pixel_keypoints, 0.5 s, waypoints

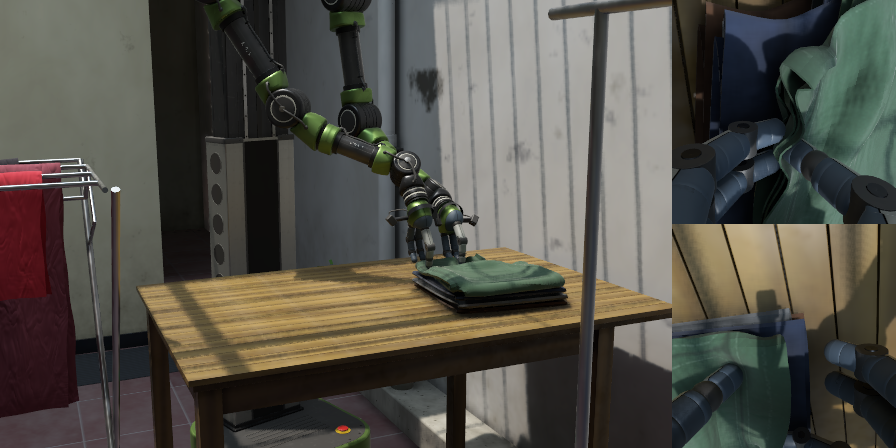R 221 90 1975, 11 97 22, -26 -18 95, 53, tips 0 -36 146, 12 34 147, -12 34 146. L 317 93 1986, 17 90 -39, 24 -43 -87, 0, tips 0 7 147, 12 -8 147, -12 -9 147. Base. Camera 1328, -1 -98 -18

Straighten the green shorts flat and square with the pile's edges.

R573449496585522490573515495t500500500i500501499m500500500 L612490500624551500621555500t500480490i500515493m500515494 B500500500
